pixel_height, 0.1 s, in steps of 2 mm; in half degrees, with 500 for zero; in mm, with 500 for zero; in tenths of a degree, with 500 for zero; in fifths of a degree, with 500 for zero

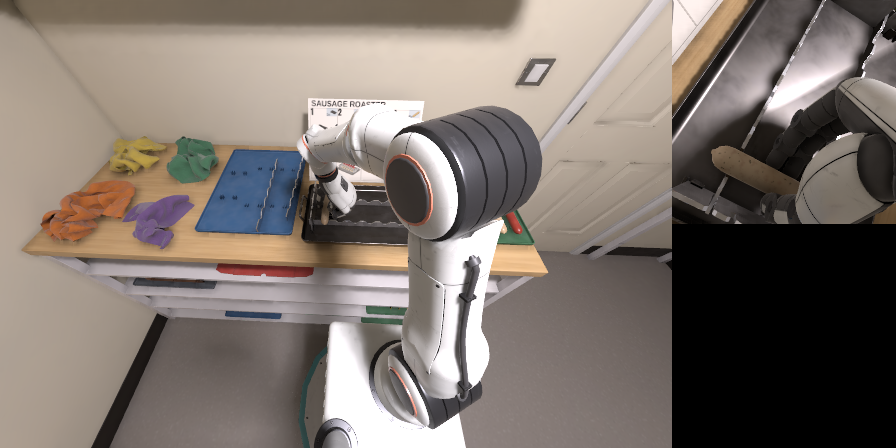R -31 629 548, -43 89 16, 90 44 -5, 24, tips 20 44 177, 33 89 178, 9 90 178, -14 61 80, -31 59 72. Base. Head 3 53. Camera 1535, 0 80 60, 100 0 0

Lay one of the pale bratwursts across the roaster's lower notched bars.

R326205454500500500503t500499500i500502500m500501500r500500500l501500500 B500500500
